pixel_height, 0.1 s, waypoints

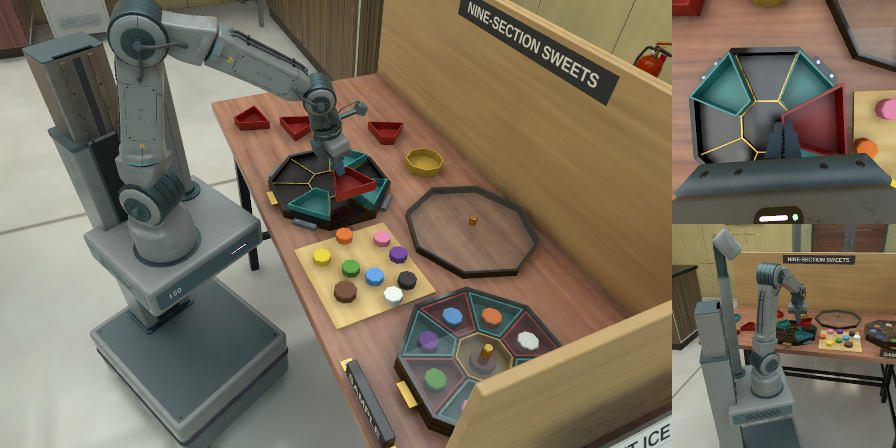R 27 706 935, 23 96 13, 46 0 -89, 2. Base. Camera 790, 2 69 72, 100 -3 0

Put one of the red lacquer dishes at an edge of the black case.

R337177078500509500498 B500500500
